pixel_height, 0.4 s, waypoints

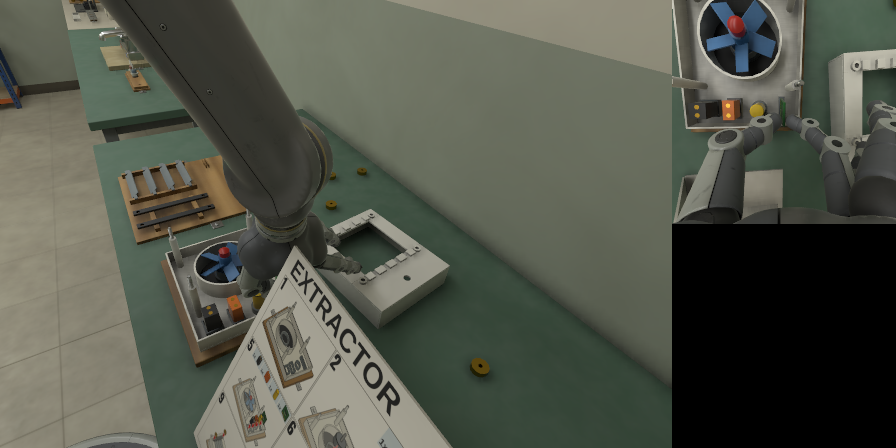R -62 440 396, -6 95 32, 86 -11 49, 5, tips 0 -15 177, 30 111 167, 0 13 179, -30 117 164. Base. Camera 511, 3 63 78, 100 -5 0

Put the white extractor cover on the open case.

R281269097500500500509t500496500i500512491m500504499r500506495 B500500500
